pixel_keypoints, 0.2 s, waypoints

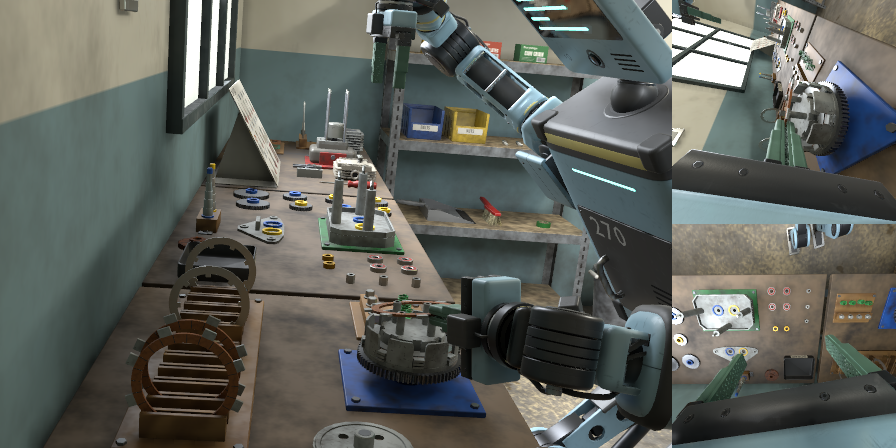R 94 -264 1418, -8 97 24, 27 25 -93, 110. L 127 110 935, -44 -4 90, 1 100 5, 2. Base. Camera 434, 8 -97 -24

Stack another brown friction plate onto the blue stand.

R557182500 L666660500603647500603625501 B500500500
